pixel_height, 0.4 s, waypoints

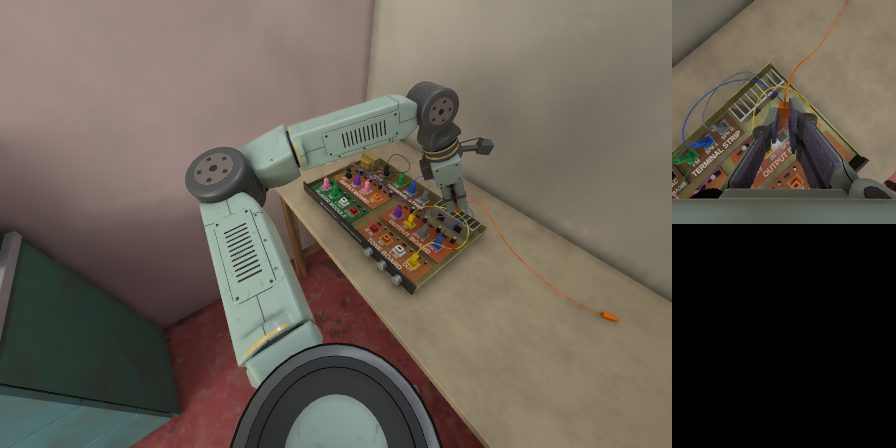R 280 391 421, 49 87 -2, -11 4 -99, 12. Base. Camera 548, 0 75 67, 100 0 0

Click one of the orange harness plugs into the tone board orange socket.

R404207146505441460488 B500500500
